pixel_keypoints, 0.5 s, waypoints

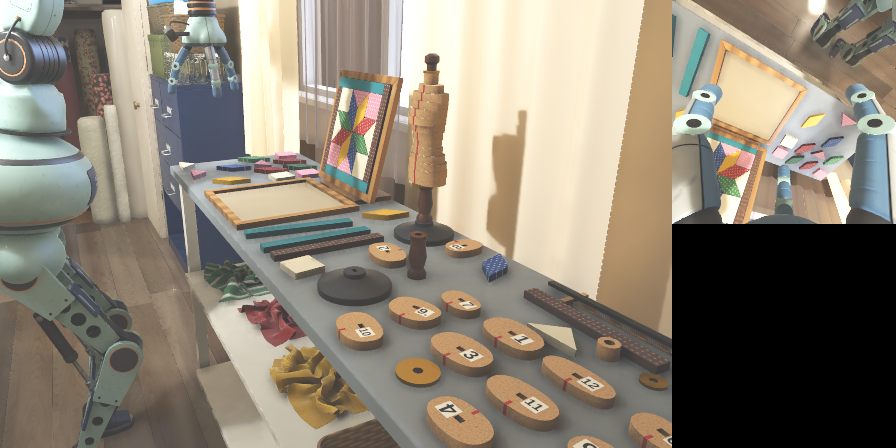R -284 -301 1234, 1 94 33, -43 -30 85, 142, tips 0 -82 147, 71 41 147, -71 41 147. Base. Camera 394, -1 -94 -33

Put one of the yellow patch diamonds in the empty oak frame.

R367211498381302498364292498 B506507507
